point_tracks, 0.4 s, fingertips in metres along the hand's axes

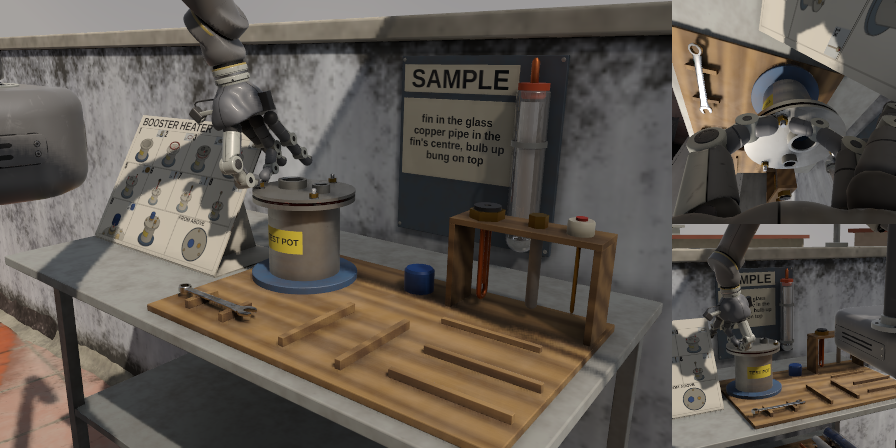R -133 -73 1061, 23 94 27, 44 -34 83, 12, tips 0 -19 158, 30 125 157, 0 16 160, -30 119 162. Base. Camera 385, 0 -97 -26
0: (241.3, 114.6, 1.029)
1: (254.7, 184.4, 1.048)
2: (264.5, 179.2, 1.075)
3 thumb: (0.000, -0.019, 0.158)
4 index: (0.030, 0.125, 0.157)
5 middle: (0.000, 0.016, 0.160)
6 ring: (-0.030, 0.119, 0.162)
base: (0.000, 0.000, 0.000)

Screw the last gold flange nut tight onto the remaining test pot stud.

0: (241.2, 114.7, 1.030)
1: (255.5, 184.0, 1.051)
2: (263.7, 179.7, 1.073)
3 thumb: (0.000, -0.015, 0.158)
5 middle: (0.000, 0.012, 0.160)
6 ring: (-0.030, 0.124, 0.157)
